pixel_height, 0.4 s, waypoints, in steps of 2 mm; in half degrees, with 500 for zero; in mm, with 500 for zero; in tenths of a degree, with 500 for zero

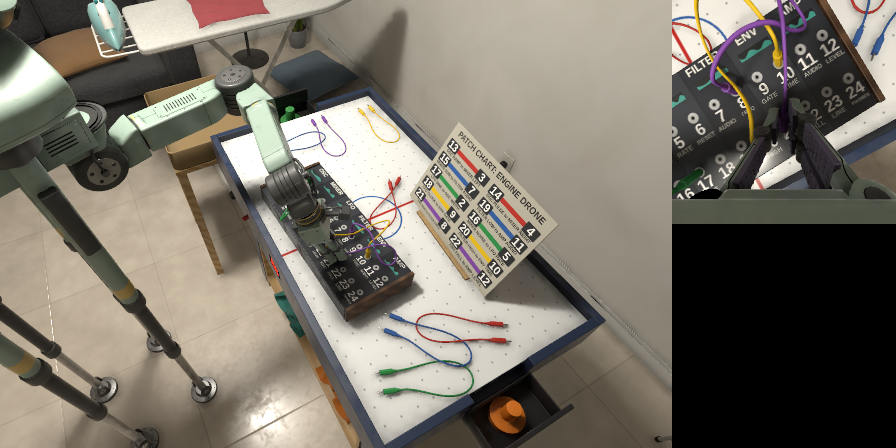R 4 821 572, 39 92 -1, -2 0 -100, 11. Base. Camera 1660, 0 78 63, 100 0 0

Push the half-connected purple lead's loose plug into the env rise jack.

R334253416500500500497
